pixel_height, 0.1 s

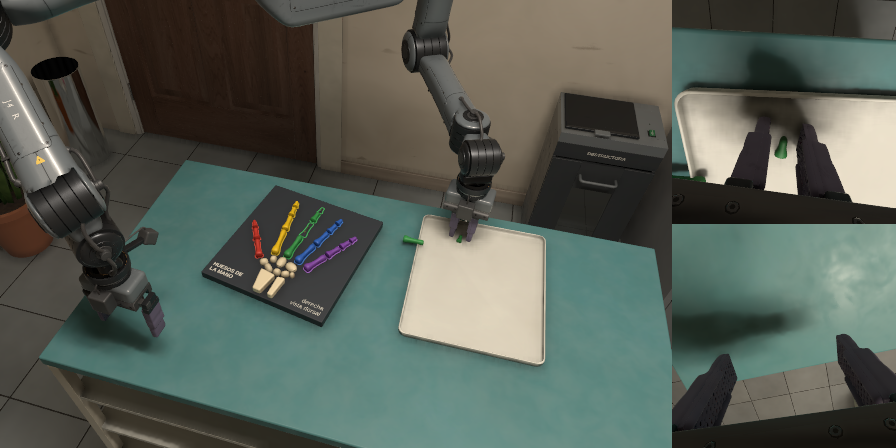R -355 798 547, 0 100 0, 95 0 -32, 94. L 280 875 830, 0 100 0, 92 0 -40, 27. Base. Camera 892, 0 72 70, 100 0 0

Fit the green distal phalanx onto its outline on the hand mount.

L461231017500500500473 B500500500
